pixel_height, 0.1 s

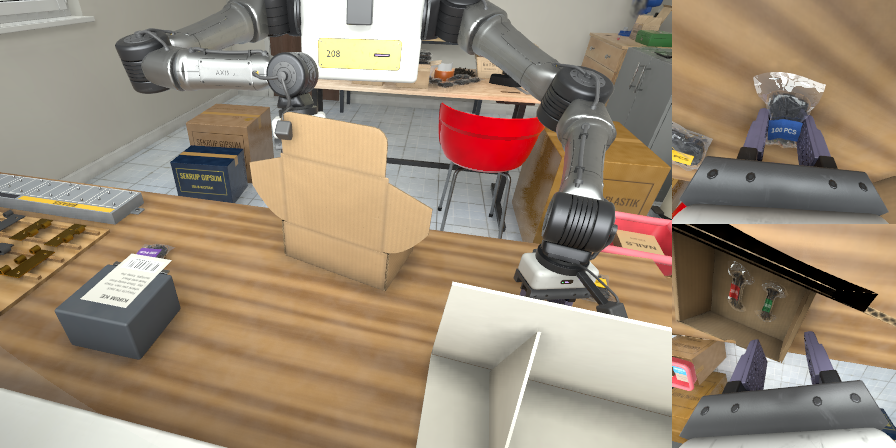R -54 320 686, 11 98 -18, -99 10 -5, 48. L 338 464 464, 0 100 0, -100 0 -6, 36. Base. Camera 480, 0 54 84, 100 -1 0

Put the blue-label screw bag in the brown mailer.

R289155180484457496500 L539311016500500500490 B500500500
